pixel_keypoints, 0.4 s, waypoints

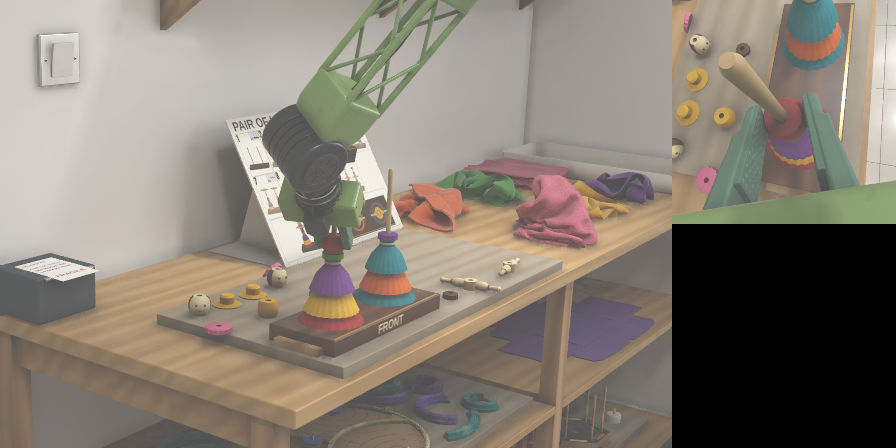R -1 28 1666, 16 53 83, 96 10 -25, 32. Camera 1389, 3 -97 -24

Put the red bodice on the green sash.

R484461500476523501521530499
